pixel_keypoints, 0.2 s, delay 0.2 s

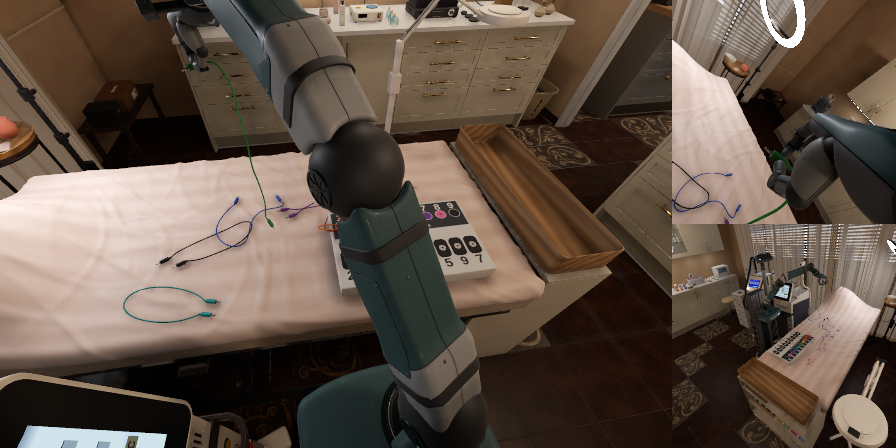R -266 -304 575, -7 56 82, -60 -68 41, 0, tips 20 35 106, 19 55 108, 7 45 62. Base. Head -12 49. Camera 798, 0 -66 -75

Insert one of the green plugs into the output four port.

R375207593400304574397301571t500510495i502490494m500500500 B500500500
